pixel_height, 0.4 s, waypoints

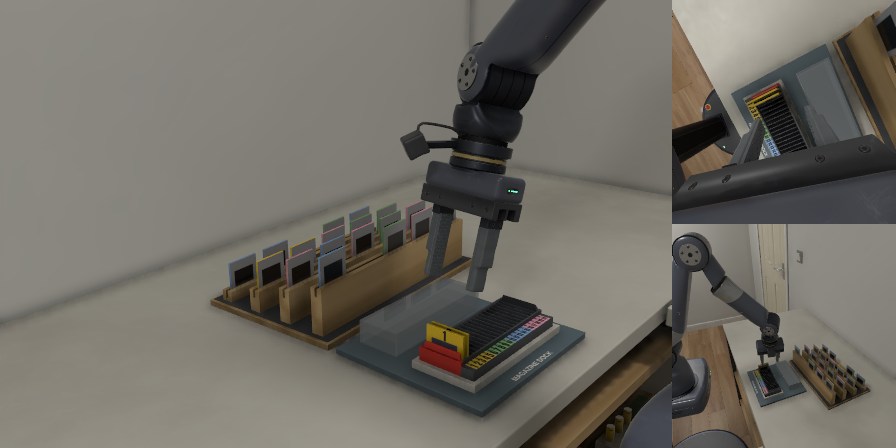R 126 346 805, -21 96 -19, -60 2 80, 56. Base. Camera 458, -1 33 94, 100 3 0

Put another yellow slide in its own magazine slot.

R452223139500552488500
